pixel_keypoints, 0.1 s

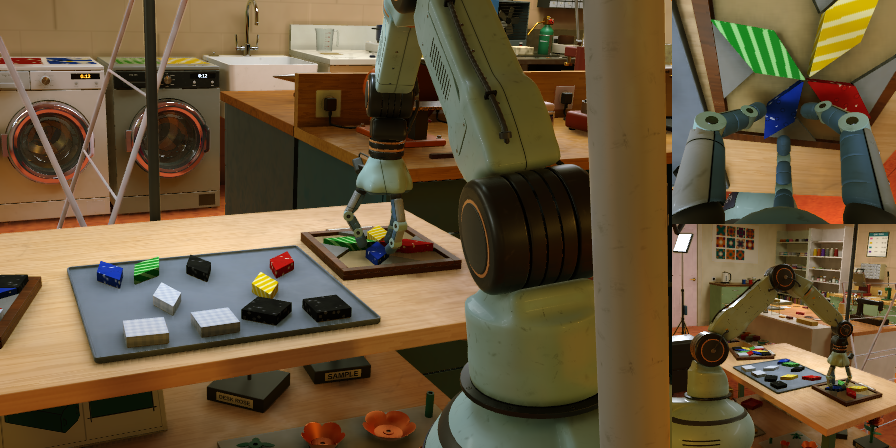R 78 29 1384, -4 96 28, 100 5 -1, 45, tips 0 -31 147, 26 15 146, -26 15 146. Base. Camera 1314, 4 -96 -29

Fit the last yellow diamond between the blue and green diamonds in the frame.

R538409484516510484551512485t500503499i496498499m504498499 B500500500
